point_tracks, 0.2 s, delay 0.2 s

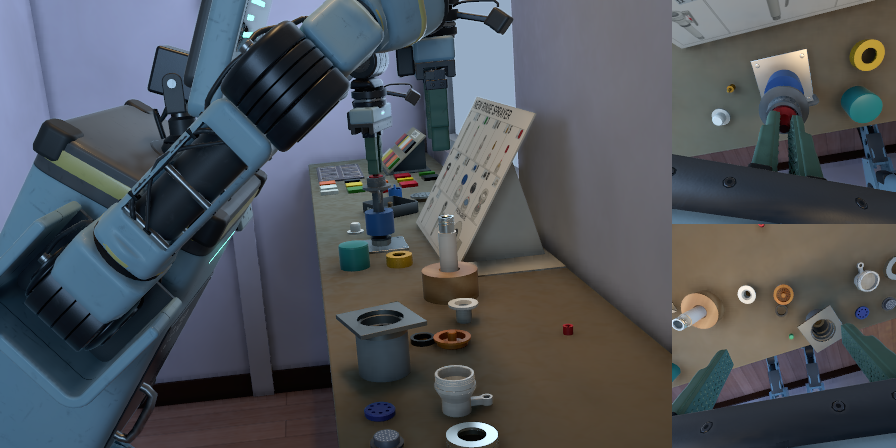R 129 -113 1005, 10 97 22, -7 23 -97, 110. L 78 -112 1568, 9 97 23, -38 25 -89, 11. Base. Camera 412, -10 -97 -22
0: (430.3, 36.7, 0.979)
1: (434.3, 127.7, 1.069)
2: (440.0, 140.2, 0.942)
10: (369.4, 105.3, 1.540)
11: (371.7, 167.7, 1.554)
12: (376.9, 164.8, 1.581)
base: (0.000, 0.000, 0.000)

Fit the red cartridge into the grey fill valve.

0: (430.6, 37.0, 0.979)
1: (434.6, 127.9, 1.069)
2: (440.2, 140.4, 0.943)
10: (369.7, 108.8, 1.542)
11: (372.2, 170.9, 1.557)
12: (376.8, 168.4, 1.581)
